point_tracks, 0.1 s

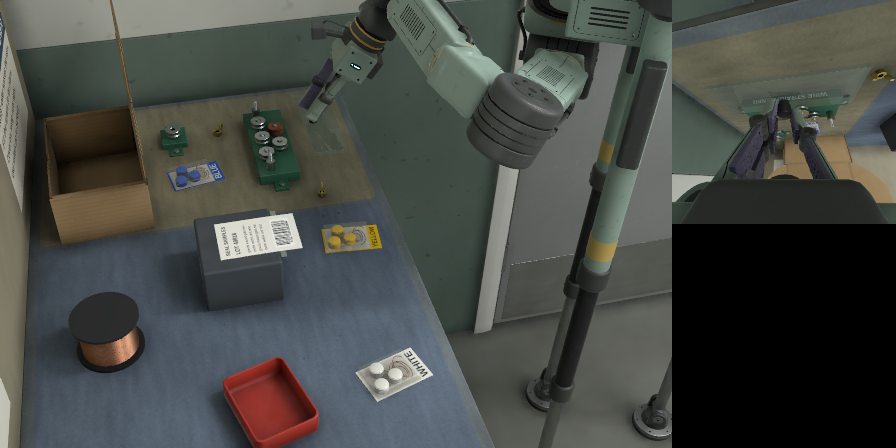R -35 -198 1473, -54 65 54, 4 66 -75, 16. Base. Camera 895, 0 -76 -66
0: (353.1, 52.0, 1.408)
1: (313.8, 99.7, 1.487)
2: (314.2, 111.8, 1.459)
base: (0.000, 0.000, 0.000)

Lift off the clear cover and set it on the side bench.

0: (353.9, 68.4, 1.429)
1: (315.6, 116.2, 1.505)
2: (316.0, 125.5, 1.484)
